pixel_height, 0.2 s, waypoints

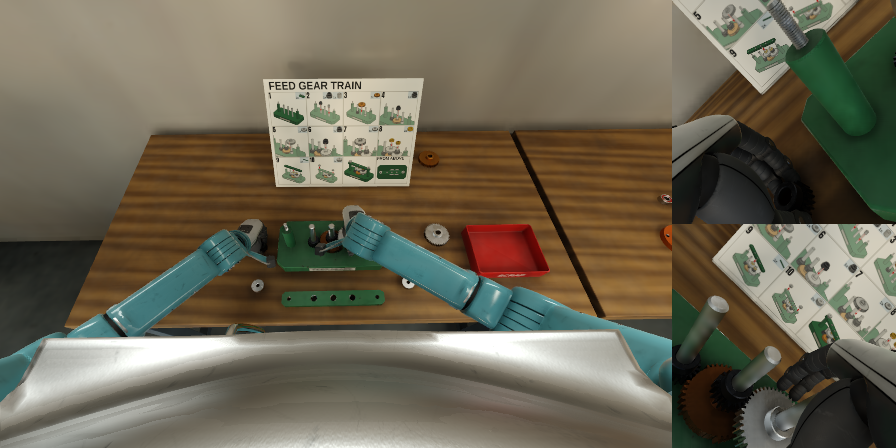R 37 630 329, 0 100 -1, -2 1 100, 75, tips 16 2 124, 24 92 126, 6 92 125. L -206 681 323, 0 100 0, 2 0 -100, 21, tips 15 -28 125, 24 -65 125, 6 -64 126. Base. Camera 696, 0 87 50, 100 0 0

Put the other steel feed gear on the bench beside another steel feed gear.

R349235067500500500494t499504500i500497500m500496500 L259246013500500500485t501492497i499504499m500504498 B500500500
